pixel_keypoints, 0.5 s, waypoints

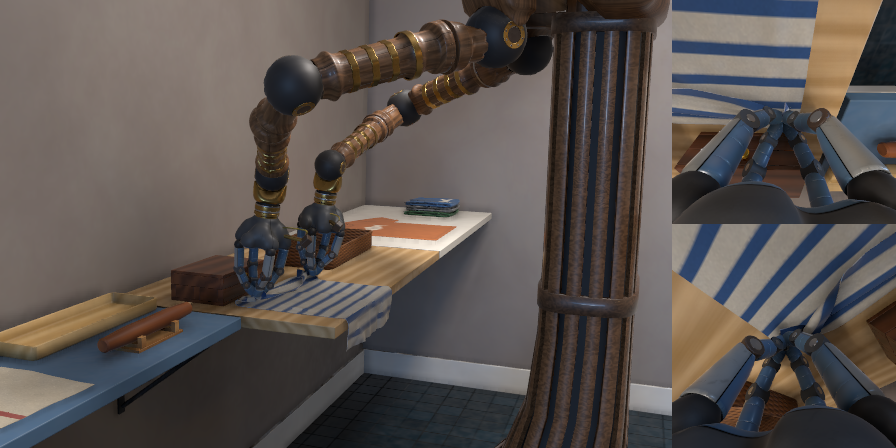R -57 118 2165, -15 97 20, -92 -21 34, 0, tips 0 -6 179, 12 -2 181, 2 13 182, -10 2 180. L -190 155 1912, -15 97 21, 41 25 -88, 0, tips 0 9 178, 12 -3 179, 1 -10 178, -9 -1 178. Base. Camera 494, 1 -99 -16

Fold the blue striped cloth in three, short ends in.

R485503501482568501476565501t500527480i455502463m498453462r543498464 L427527500421601499419597499t500473481i459503466m498539468r538501469 B500500500
